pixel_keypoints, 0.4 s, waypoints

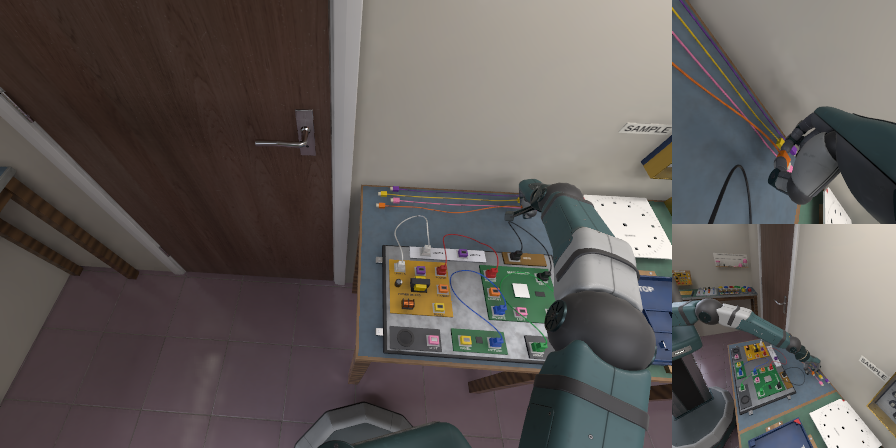R 516 -42 878, 30 49 82, 11 -87 48, 2, tips 18 35 107, 18 59 108, 6 44 64. Base. Head 77 58. Camera 742, 0 -52 -85

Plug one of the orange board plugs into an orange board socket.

R711432424683469453685463446t501512493i502487493m500502499 B500500501 E499500
